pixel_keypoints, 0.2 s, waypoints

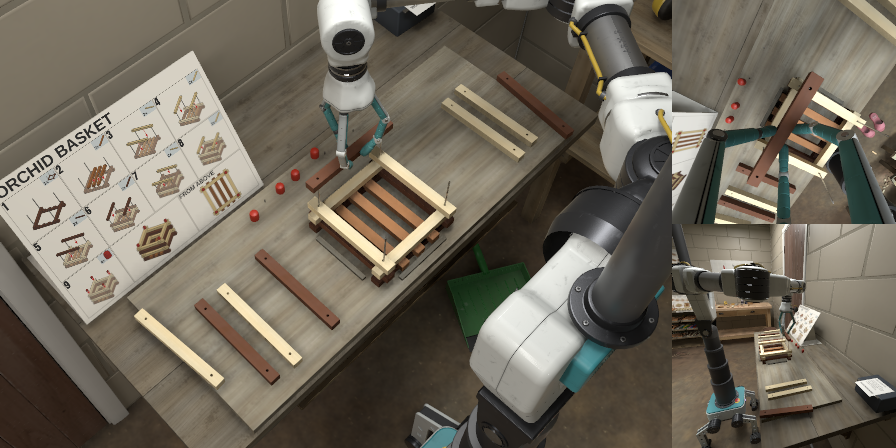R 29 -123 1363, 5 56 83, 70 57 -43, 26, tips 0 -18 198, 18 9 199, -17 9 200. Base. Camera 1264, -1 -52 -85

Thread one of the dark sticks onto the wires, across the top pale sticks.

R513332508509393505521407510t500514496i494488496m506488497 B500501500
